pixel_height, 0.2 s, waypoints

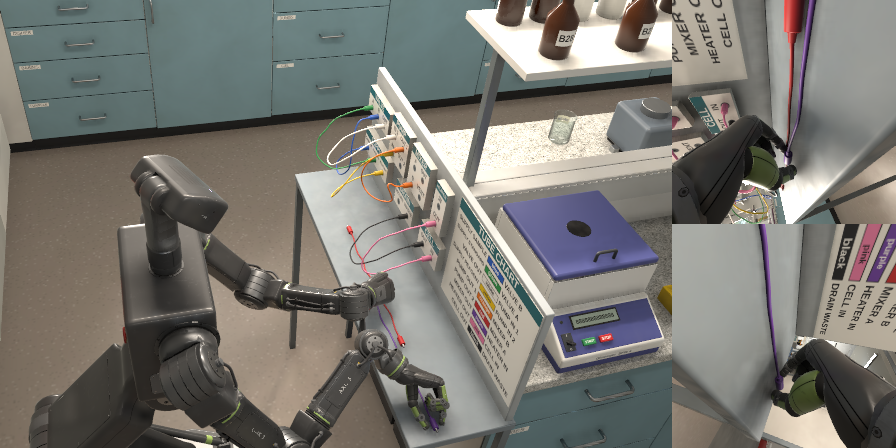R 313 1361 915, 26 60 -76, 95 -1 32, 12, tips 15 28 124, 15 66 126, 7 44 74, -10 40 66, -21 39 59. L 187 1361 1305, -23 61 76, -96 1 -30, 9, tips 15 -30 125, 15 -64 125, 7 -44 74, -10 -41 66, -22 -39 60. Base. Camera 1373, 5 66 75, 100 -7 0

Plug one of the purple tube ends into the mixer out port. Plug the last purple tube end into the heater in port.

R432420013500500500499t500500500i500501499m500499500r500500500l501500499 L370290013500500500499t501500500i500500500m500500500r500500500l501500499 B500500500
